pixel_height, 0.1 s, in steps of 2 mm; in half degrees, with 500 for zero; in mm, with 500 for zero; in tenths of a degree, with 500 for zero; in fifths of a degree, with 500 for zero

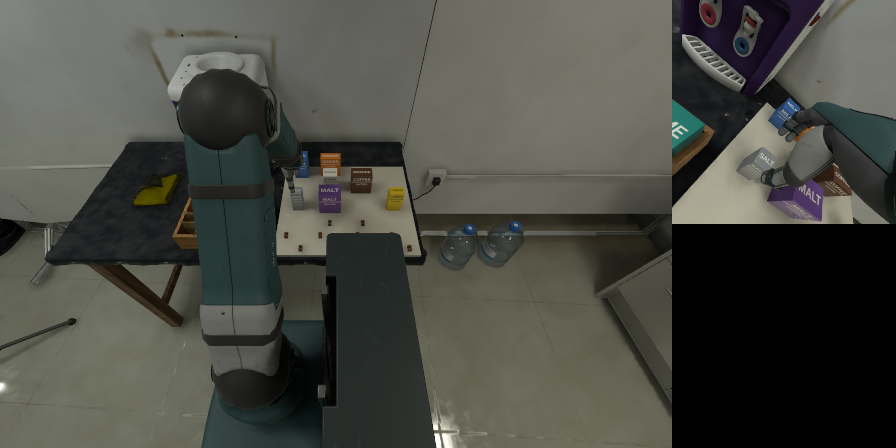R -136 630 666, -1 100 0, 1 0 100, 59, tips 15 10 125, 24 84 126, 6 84 126. Base. Head -90 52. Camera 1533, 0 79 61, 100 0 0

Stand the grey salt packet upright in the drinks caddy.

R292179451500500500501t500499500i500501500m500501500 B495500500 E501500
